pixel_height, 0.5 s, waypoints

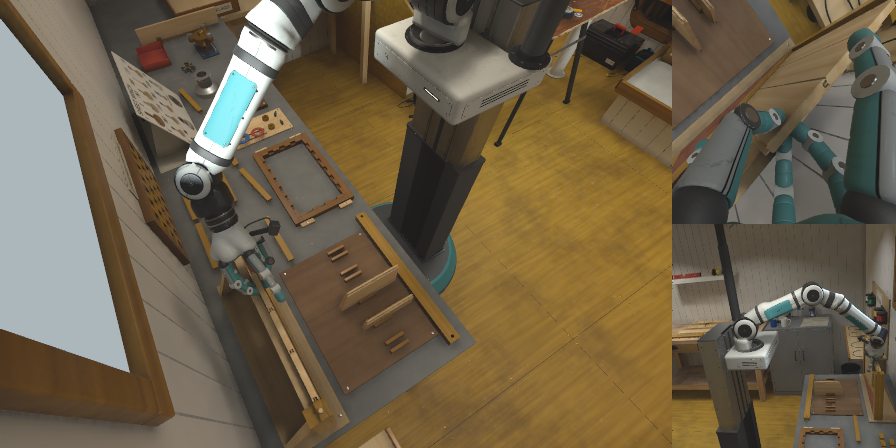R -183 691 290, 33 79 -52, -86 3 -51, 8, tips 0 -11 146, 89 -29 145, 7 10 146, -8 10 145, -89 -29 145. Base. Camera 993, -2 84 54, 100 3 0

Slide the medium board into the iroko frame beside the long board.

R257283306500500500503t500498500i500500500m501501500r499501499l499500500 B500500500
